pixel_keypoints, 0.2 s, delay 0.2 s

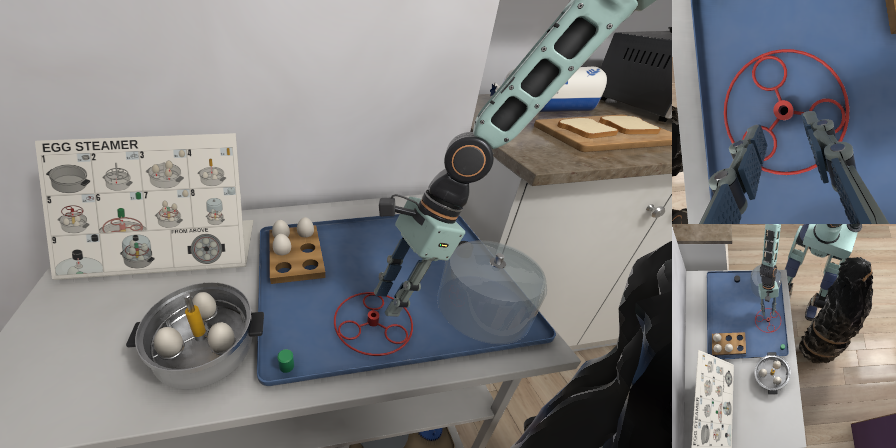R 99 132 642, -34 82 45, -28 -55 79, 40. Base. Camera 544, 0 -82 -57

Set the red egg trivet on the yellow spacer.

R578532502556626503543592503
